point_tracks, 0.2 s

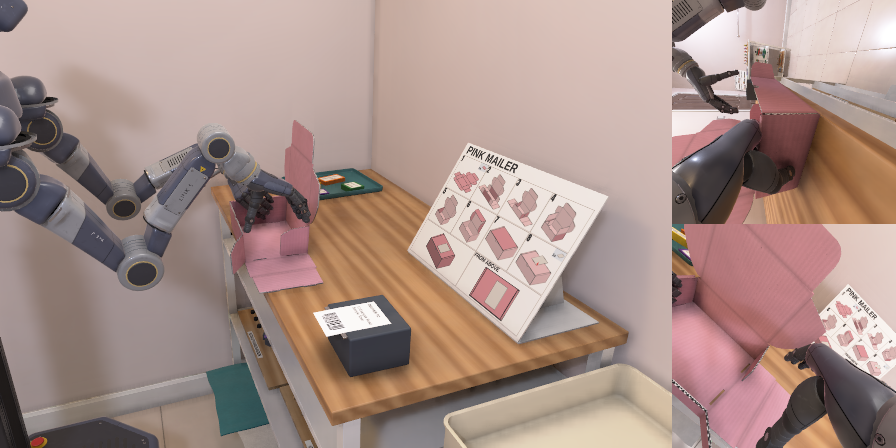R -132 -5 1198, 6 91 41, 87 -25 42, 96, tips 15 -23 119, 21 106 124, 4 111 126, -12 107 122, -28 105 102. L -204 -31 1491, 67 67 33, -10 -35 93, 5, tips 16 -36 124, 20 -57 125, 4 -55 125, -13 -53 122, -28 -53 109. Base. Camera 1419, 0 -93 -38
0: (270.0, 169.8, 1.149)
1: (251.9, 227.2, 1.174)
2: (299.4, 214.4, 1.222)
3: (0.015, -0.023, 0.119)
4: (0.021, 0.106, 0.124)
5: (0.004, 0.111, 0.126)
6: (-0.012, 0.107, 0.122)
7: (-0.028, 0.105, 0.102)
10: (230.5, 182.0, 1.451)
11: (261.9, 210.4, 1.502)
12: (261.7, 213.4, 1.479)
13: (0.016, -0.036, 0.124)
14: (0.020, -0.057, 0.125)
15: (0.004, -0.055, 0.125)
16: (-0.013, -0.053, 0.122)
17: (-0.028, -0.053, 0.109)
base: (0.000, 0.000, 0.000)

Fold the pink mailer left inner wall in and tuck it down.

0: (270.0, 169.9, 1.149)
1: (251.8, 227.2, 1.174)
2: (299.4, 214.5, 1.222)
3: (0.016, -0.023, 0.118)
7: (-0.029, 0.104, 0.102)
10: (230.5, 181.9, 1.453)
11: (261.9, 210.7, 1.501)
12: (261.7, 213.1, 1.482)
13: (0.014, -0.047, 0.120)
14: (0.021, -0.050, 0.123)
15: (0.004, -0.052, 0.123)
16: (-0.012, -0.050, 0.121)
17: (-0.028, -0.054, 0.109)
